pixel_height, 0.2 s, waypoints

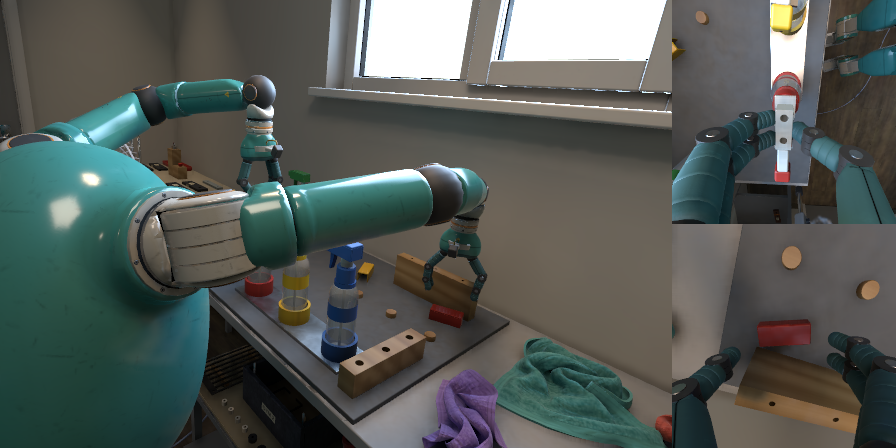R 306 409 846, -1 100 0, -89 -1 45, 87, tips 0 -53 146, 12 51 147, -12 52 147. L -162 242 924, 3 100 2, -77 4 -63, 11, tips 0 14 145, 12 -14 146, -12 -13 146. Base. Camera 510, 2 31 95, 100 -8 0

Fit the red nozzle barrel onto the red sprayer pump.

R451287101500500500501t500500500i500500500m500500500 L259196265500500500489t500486494i500510496m500512495 B500500500
